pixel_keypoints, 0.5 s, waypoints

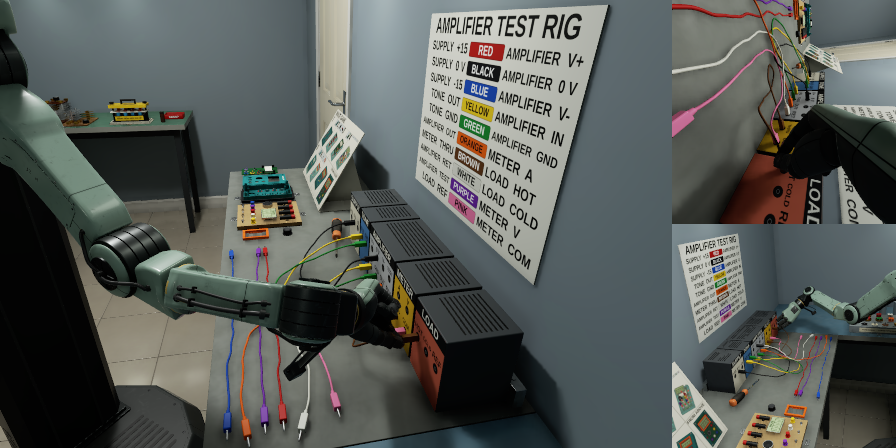R 105 199 714, 72 57 39, -13 -44 89, 0, tips 23 54 148, 24 66 149, 8 54 76, -14 51 68. Base. Camera 576, 1 -90 -44

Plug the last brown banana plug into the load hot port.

R508618501559678494555661504t496482501i497510501m500498513r500499510 B500500501
